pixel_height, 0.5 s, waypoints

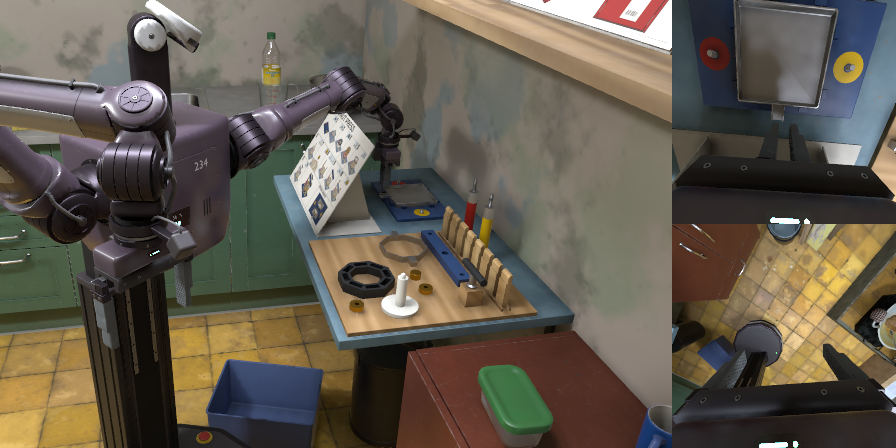R -226 505 691, 0 100 0, -59 0 -81, 110. L 185 762 1781, -1 100 1, 24 1 -97, 15. Base. Camera 842, 2 46 89, 100 -5 0

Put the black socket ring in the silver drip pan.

R148315337500500500500 L387180095500500500523 B500500500
